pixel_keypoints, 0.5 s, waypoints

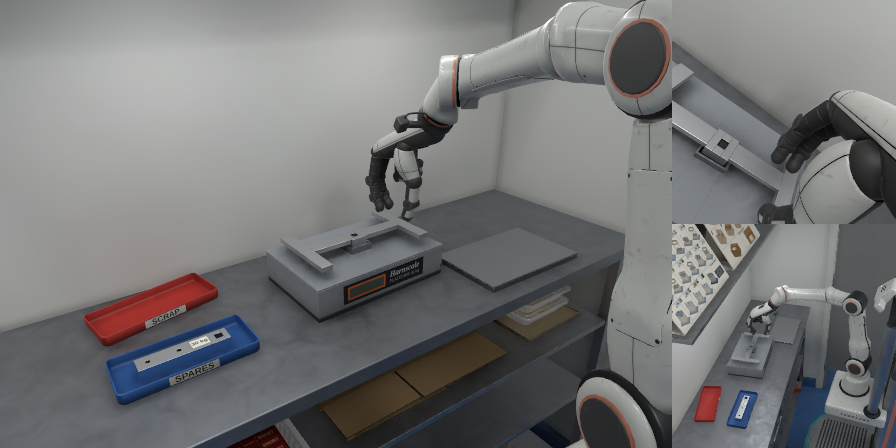R 120 -37 1013, 3 91 41, -56 -32 77, 49, tips 21 30 177, 34 101 178, 9 101 178, -14 57 94, -30 55 85. Base. Camera 531, -3 -92 -40

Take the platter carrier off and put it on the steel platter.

R524395493534488496515474491t500501500i500500499m500500501r500500500l500500499 B500500500
